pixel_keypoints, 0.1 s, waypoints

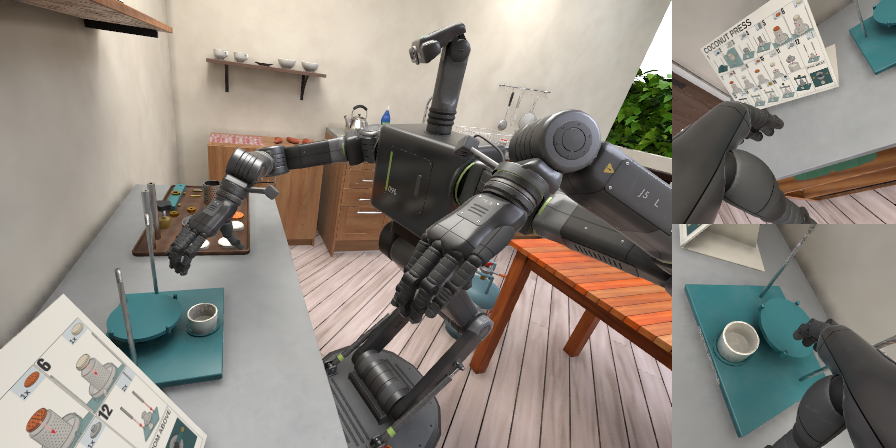R -275 82 727, -12 91 40, -55 27 -79, 96, tips 15 -29 113, 21 123 113, 4 124 113, -12 125 110, -29 120 89. L 131 88 424, -12 90 42, 87 -11 49, 96, tips 15 12 123, 21 -106 124, 4 -106 125, -13 -107 122, -28 -104 102. Base. Camera 535, 13 -90 -42

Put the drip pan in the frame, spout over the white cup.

R380462564403525548356541577t500498499i500501499m500500500r500500499 L625472500628584501565613499 B500500500
